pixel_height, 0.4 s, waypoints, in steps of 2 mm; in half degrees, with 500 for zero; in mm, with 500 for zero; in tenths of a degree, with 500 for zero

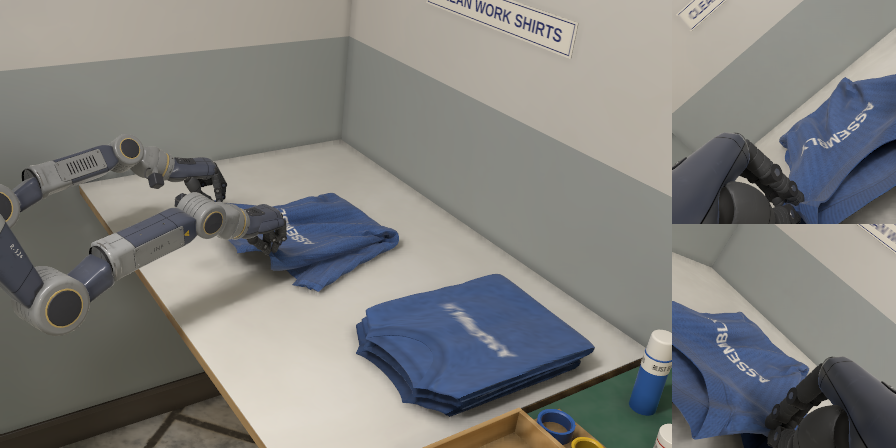R -80 819 1408, 27 91 30, 60 -41 69, 0, tips 15 40 125, 24 50 126, 6 51 125, -10 43 56, -22 42 51. L -207 818 1588, 41 89 19, -81 45 -38, 0, tips 14 -39 125, 25 -48 125, 6 -50 126, -10 -43 56, -22 -42 51. Base. Camera 1692, 3 47 88, 100 -7 0

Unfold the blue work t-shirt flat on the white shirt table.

R269238445500501500500t506541477i494481490m498482488r500500500l500500501 L217194445t506459477i492519490m497520487r500500500l500500500
